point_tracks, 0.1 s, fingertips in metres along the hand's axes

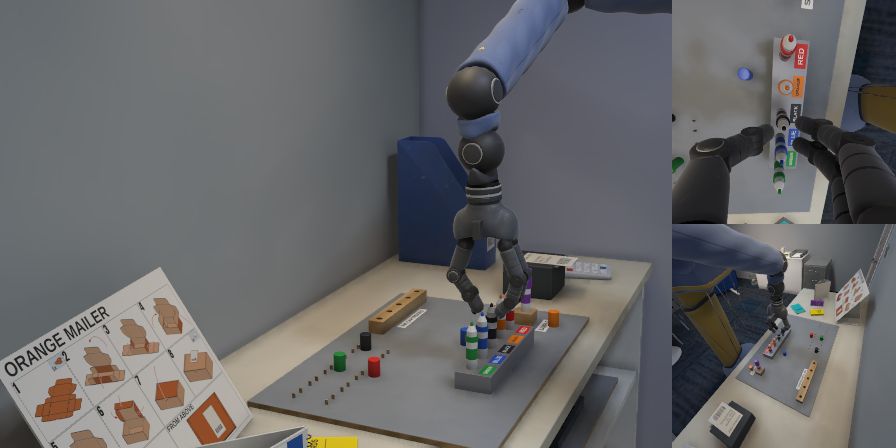R 266 135 1500, 9 98 20, 88 1 -47, 25, tips 0 -24 177, 15 24 178, -15 22 178. Base. Camera 603, -3 -97 -23
0: (485.2, 233.5, 1.477)
1: (476.8, 300.7, 1.511)
2: (502.0, 302.1, 1.490)
3 thumb: (0.000, -0.024, 0.177)
4 index: (0.015, 0.024, 0.178)
5 middle: (-0.015, 0.022, 0.178)
base: (0.000, 0.000, 0.000)

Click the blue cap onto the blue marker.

0: (482.7, 216.6, 1.479)
1: (473.7, 284.0, 1.514)
2: (500.1, 285.4, 1.491)
3 thumb: (0.000, -0.026, 0.177)
4 index: (0.015, 0.025, 0.178)
5 middle: (-0.015, 0.024, 0.178)
